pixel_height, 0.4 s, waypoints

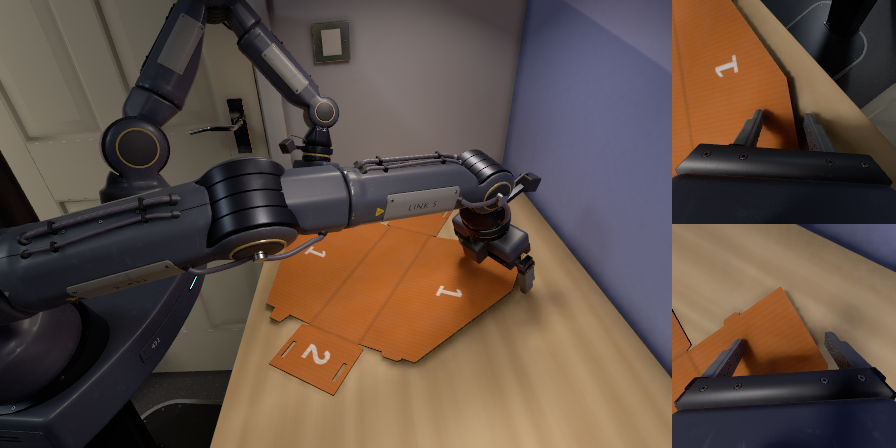R 244 455 548, 32 90 28, 54 7 -84, 110. L -94 452 760, -18 89 -43, -68 20 70, 55. Base. Camera 477, -4 53 85, 100 8 0

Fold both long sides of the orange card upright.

R492264023 L311215025 B500500500
